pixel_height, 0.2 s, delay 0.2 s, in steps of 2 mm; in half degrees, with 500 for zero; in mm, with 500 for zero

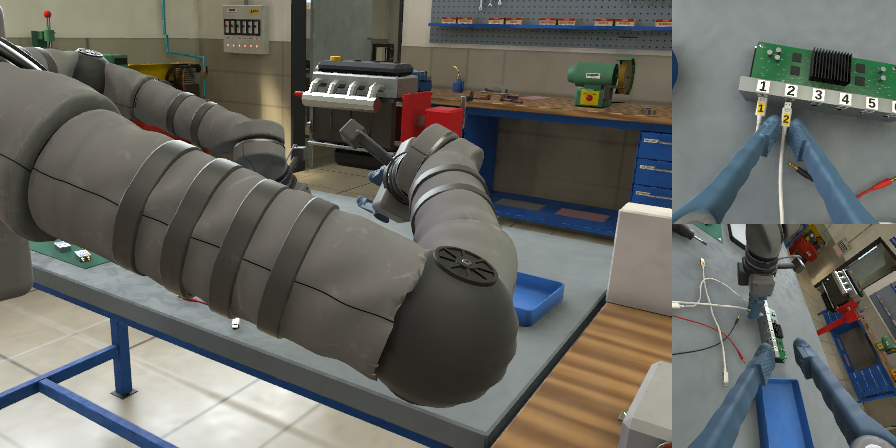R 62 226 944, -22 33 92, 42 -82 39, 24. L -45 394 1174, 30 84 45, 82 1 -58, 9. Camera 1282, 1 28 96, 100 -2 0

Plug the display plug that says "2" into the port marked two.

L309246445500500500491
